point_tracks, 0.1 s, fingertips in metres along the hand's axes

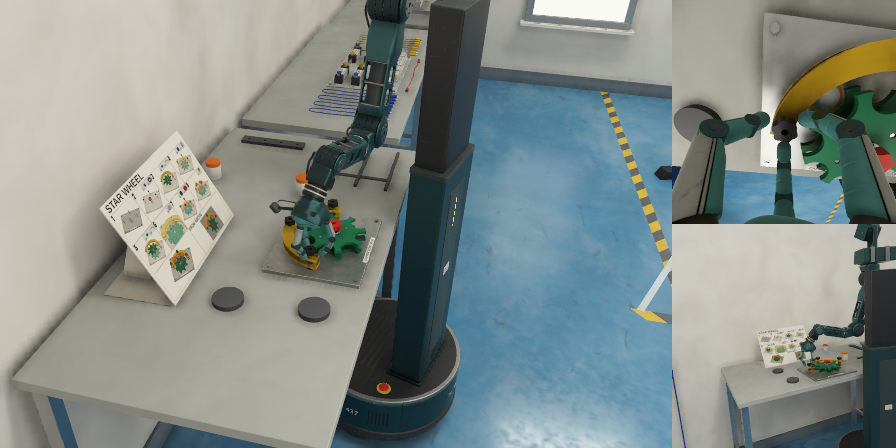R -66 67 1658, -2 83 55, 61 -43 67, 40, tips 0 -28 152, 25 14 152, -24 14 152. Base. Camera 1053, 2 -83 -56
0: (309.5, 209.7, 1.592)
1: (302.2, 254.0, 1.638)
2: (316.8, 243.6, 1.678)
3 thumb: (0.000, -0.028, 0.152)
4 index: (0.025, 0.014, 0.152)
5 middle: (-0.024, 0.014, 0.152)
base: (0.000, 0.000, 0.000)

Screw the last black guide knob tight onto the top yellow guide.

0: (309.5, 209.8, 1.592)
1: (302.8, 253.6, 1.640)
2: (316.1, 244.1, 1.676)
3 thumb: (0.000, -0.024, 0.152)
4 index: (0.021, 0.012, 0.152)
5 middle: (-0.020, 0.012, 0.152)
